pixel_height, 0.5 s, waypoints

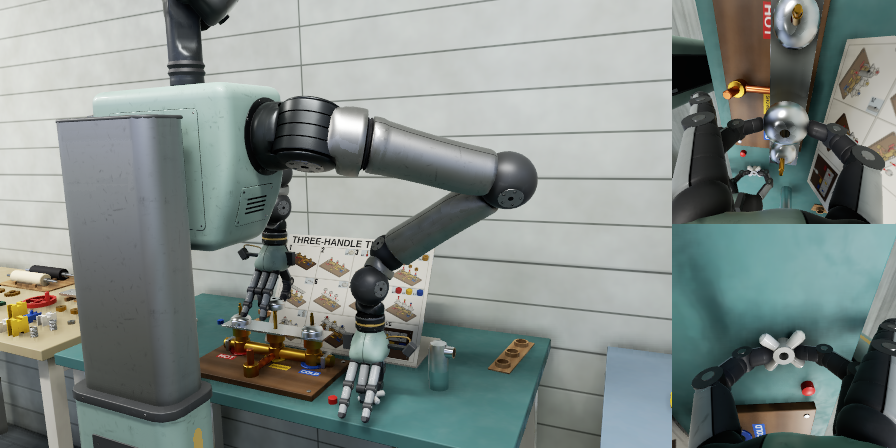R 53 538 1045, -1 100 -5, -38 -5 -92, 22, tips 0 -21 129, 23 102 130, 0 18 130, -23 103 129. L -161 400 1252, -6 100 -5, 46 7 89, 44, tips 0 33 134, 23 -86 142, 0 -28 136, -23 -79 145. Base. Camera 545, -1 17 99, 100 4 0

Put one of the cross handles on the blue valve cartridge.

R370397008500500500480t500515491i500490508m500476487r500489509 L273312126500500500485t500484495i500498498m500523490r500499500
